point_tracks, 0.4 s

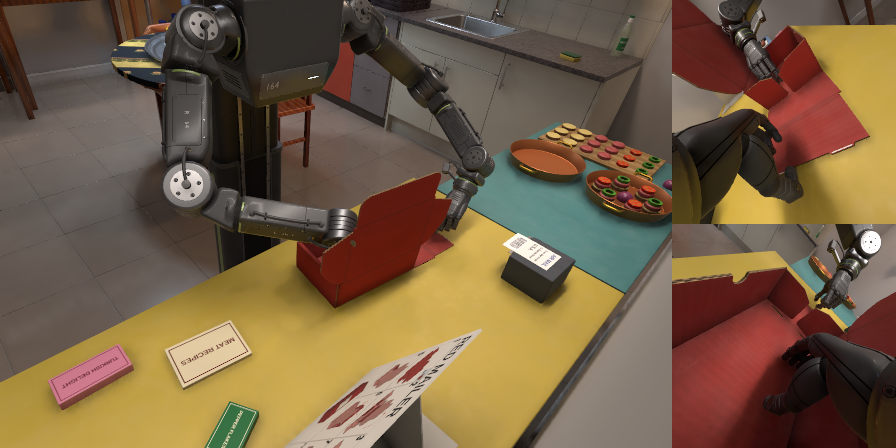R 58 113 1019, -9 79 60, 77 -33 55, 56, tips 13 11 105, 17 80 105, 3 80 105, -10 81 102, -23 81 89. L 277 16 1163, -13 82 56, 62 -37 69, 23, tips 13 -14 90, 13 -64 92, 5 -36 62, -8 -34 55, -18 -33 50. Base. Camera 718, 8 -79 -61
0: (366.7, 231.2, 0.947)
1: (347.7, 277.7, 0.998)
2: (371.5, 265.0, 1.040)
3: (0.013, 0.011, 0.105)
4: (0.017, 0.080, 0.105)
5: (0.003, 0.080, 0.105)
6: (-0.010, 0.081, 0.102)
7: (-0.023, 0.081, 0.089)
10: (451.0, 190.4, 1.096)
11: (442.2, 226.1, 1.178)
12: (435.0, 232.3, 1.148)
13: (0.013, -0.014, 0.090)
14: (0.013, -0.064, 0.092)
15: (0.005, -0.036, 0.062)
16: (-0.008, -0.034, 0.055)
17: (-0.018, -0.033, 0.050)
base: (0.000, 0.000, 0.000)

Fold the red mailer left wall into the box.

0: (364.3, 236.0, 0.952)
1: (343.6, 283.0, 1.000)
2: (371.4, 267.8, 1.049)
3: (0.013, -0.001, 0.105)
4: (0.017, 0.079, 0.106)
7: (-0.023, 0.082, 0.089)
10: (450.9, 190.8, 1.094)
11: (442.1, 226.5, 1.176)
12: (434.8, 232.6, 1.146)
16: (-0.008, -0.033, 0.056)
